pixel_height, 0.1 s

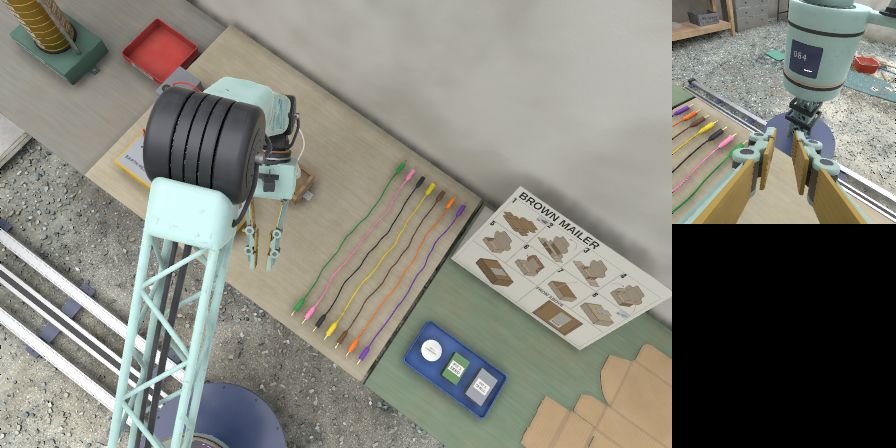R -70 1129 218, -7 57 -82, -99 3 11, 24. Camera 1282, 9 96 26, 100 -9 0

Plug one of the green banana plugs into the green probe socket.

R278270143501524501500
